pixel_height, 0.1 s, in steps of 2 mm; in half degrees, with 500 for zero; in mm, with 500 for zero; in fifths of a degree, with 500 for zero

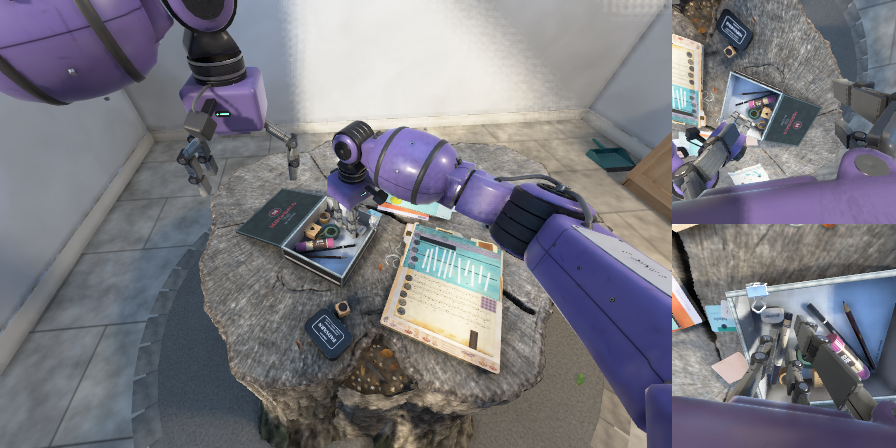R 37 535 474, 0 100 1, -76 1 -65, 19. L -144 288 355, 0 100 0, -99 0 -10, 128. Head -6 49. Camera 1122, 0 75 66, 100 0 0

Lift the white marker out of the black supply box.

R348225287499500500501 L252179417500500500500 E500500
